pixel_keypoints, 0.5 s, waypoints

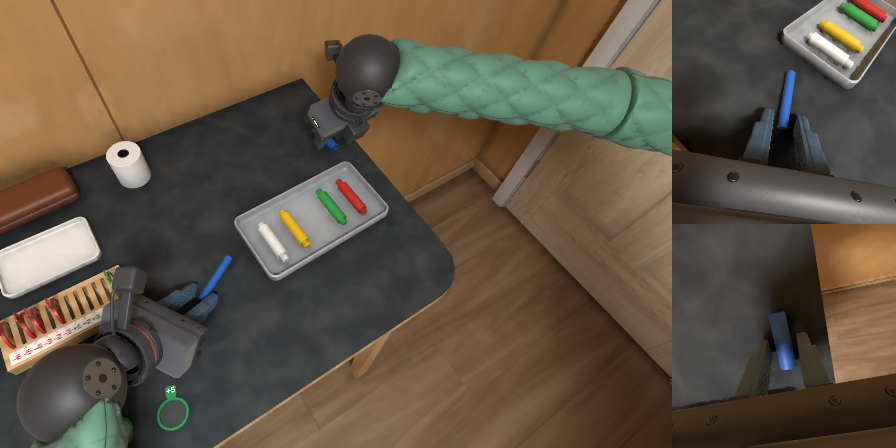R -13 -152 766, -27 23 94, 81 -47 35, 28. L -189 102 601, 27 -27 93, 91 39 -15, 23. Camera 1419, 8 -51 -86

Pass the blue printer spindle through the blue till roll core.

R512322502486374508496367496 L304678502370615505357605499
